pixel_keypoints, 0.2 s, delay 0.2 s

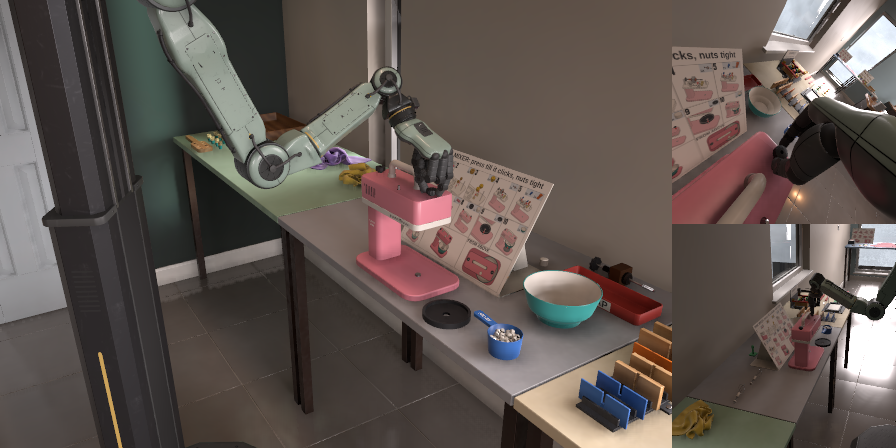R 224 -84 1423, 4 92 39, 72 24 -65, 10, tips 20 36 148, 21 76 149, 8 53 79, -13 50 71. Base. Camera 1549, -3 -92 -39

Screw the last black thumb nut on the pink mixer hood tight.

R595370501586444496602445504t500498501i500503501m500500500r500500499 B500500500
